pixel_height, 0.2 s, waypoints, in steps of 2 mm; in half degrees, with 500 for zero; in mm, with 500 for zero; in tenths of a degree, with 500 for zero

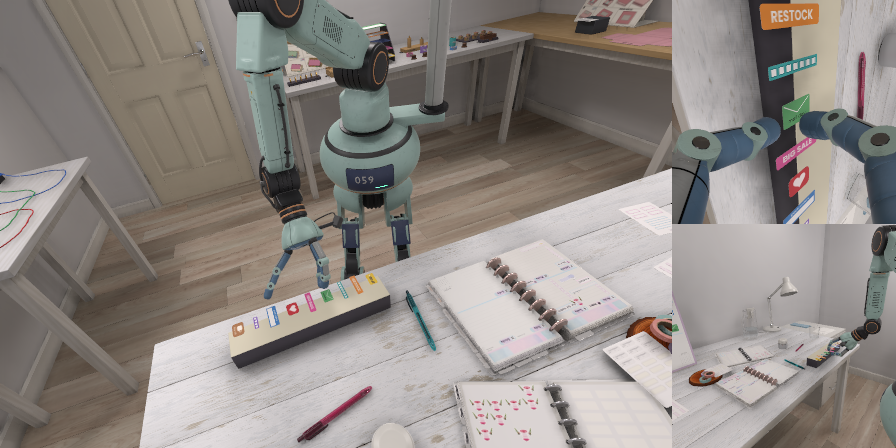R -117 544 486, 25 71 -66, -32 -58 -75, 80, tips 0 -12 146, 18 11 147, -97 55 128. Base. Camera 1353, -9 62 78, 99 14 0

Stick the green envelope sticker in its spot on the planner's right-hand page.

R319287399500500500499t500500500i500500500m499501498 B500500500
